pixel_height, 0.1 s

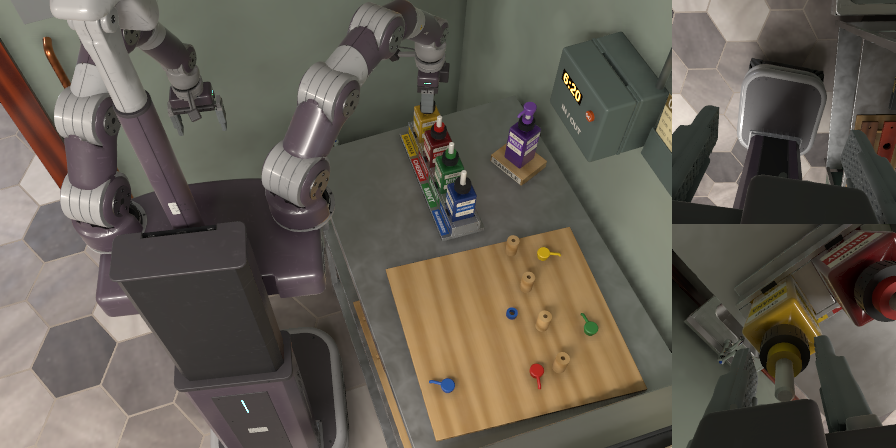R 125 1337 1218, 0 100 0, -16 0 -99, 45. L -424 1293 1132, 0 100 0, 100 0 9, 94. Base. Camera 1511, -7 84 54, 100 8 0

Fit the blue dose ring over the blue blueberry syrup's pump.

R428098177500500500500 L201125217 B500500500
